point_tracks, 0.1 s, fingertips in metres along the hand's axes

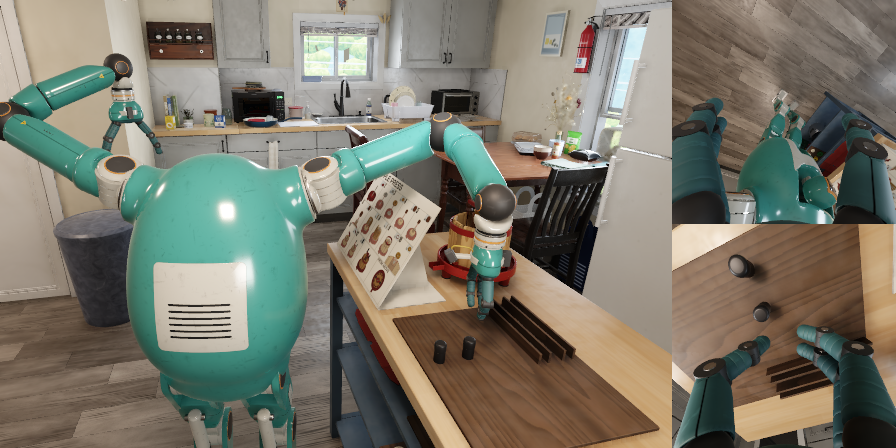R 303 175 918, -1 92 38, 9 -38 92, 29, tips 0 -24 145, 12 22 146, -12 22 146. L -593 -208 1266, 0 93 36, 76 -23 61, 126, tips 0 75 145, 12 -74 147, -12 -74 147. Base. Camera 605, 1 -93 -36
0: (485.9, 255.1, 0.872)
1: (480.5, 312.4, 0.895)
2: (475.6, 299.5, 0.940)
3 thumb: (0.000, -0.024, 0.145)
4 index: (0.012, 0.022, 0.146)
5 middle: (-0.012, 0.022, 0.146)
10: (124.7, 109.5, 1.222)
11: (157.0, 148.5, 1.310)
12: (104.7, 155.2, 1.221)
13 thumb: (0.000, 0.075, 0.145)
14 index: (0.012, -0.074, 0.147)
15 middle: (-0.012, -0.074, 0.147)
base: (0.000, 0.000, 0.000)

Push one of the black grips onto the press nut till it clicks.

0: (480.4, 268.6, 0.858)
1: (476.5, 327.9, 0.877)
2: (470.0, 312.8, 0.927)
3 thumb: (0.000, -0.026, 0.146)
4 index: (0.012, 0.025, 0.147)
5 middle: (-0.012, 0.026, 0.147)
10: (124.8, 109.5, 1.222)
11: (157.1, 148.5, 1.310)
12: (104.8, 155.2, 1.221)
